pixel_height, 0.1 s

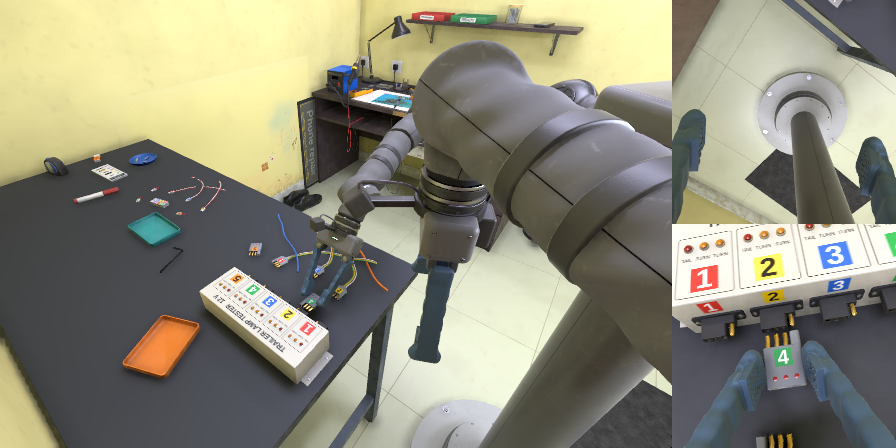R -52 586 507, -41 75 -52, -78 0 62, 31. L 112 337 276, 0 100 0, 20 0 98, 124. Camera 629, 0 60 80, 100 1 0

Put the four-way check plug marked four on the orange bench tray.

R312286068499501501469 L424303292
